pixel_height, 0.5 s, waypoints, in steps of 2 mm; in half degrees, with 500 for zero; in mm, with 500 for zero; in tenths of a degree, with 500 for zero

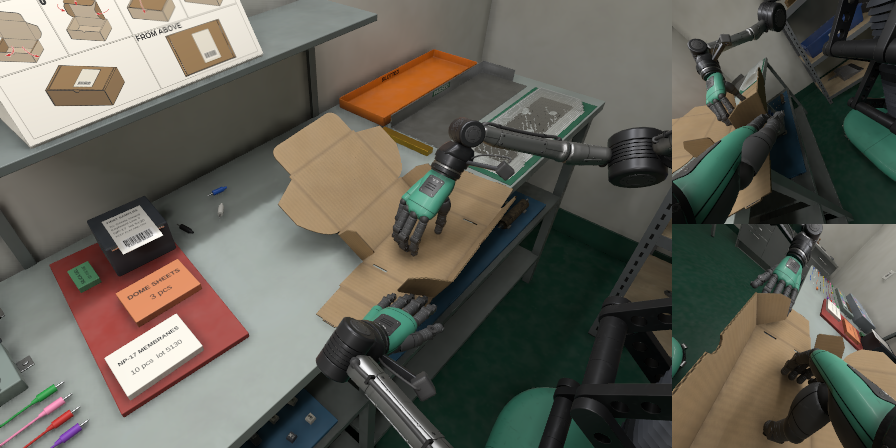R 159 653 671, -1 100 0, -73 -1 -68, 68, tips 15 5 124, 21 88 125, 4 88 125, -12 89 121, -28 90 109. L 84 687 427, 9 99 12, -57 15 -81, 30, tips 55 -104 74, 26 -143 96, 4 -154 102, -17 -144 98, -40 -123 85. Base. Camera 1470, -2 67 74, 100 3 0

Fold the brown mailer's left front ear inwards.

R425241403500500498504t501498500i500500501m501502501r500500500 L390320399494515505500t500500500i500500500m500500500r498499499l500500500 B500500500
